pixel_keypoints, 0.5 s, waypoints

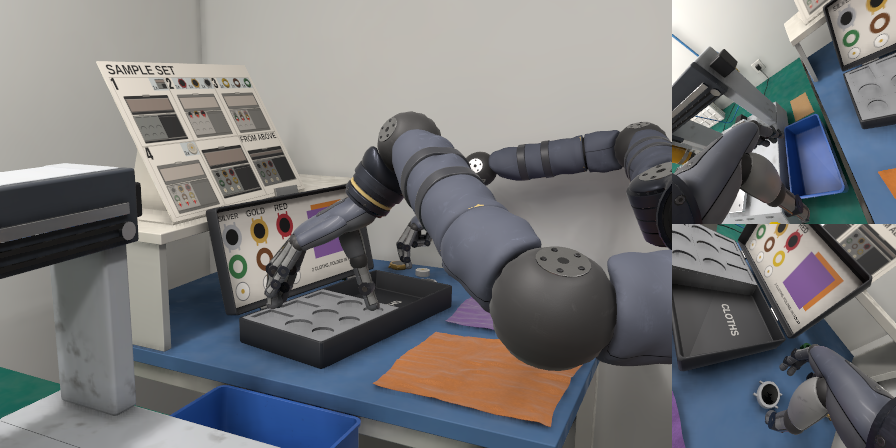R 192 80 1485, 0 98 20, -100 -1 3, 62, tips 15 9 124, 23 86 126, 6 85 125, -10 40 66, -21 39 60. L -13 92 878, 1 98 20, 97 4 -22, 96, tips 15 12 123, 21 -106 124, 4 -106 125, -13 -107 122, -28 -104 102. Base. Camera 432, 0 -98 -20

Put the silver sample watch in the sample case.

R591481502607564502571564502t500506500i500498500m500497500r500500499l500500500 L488468500 B500500500
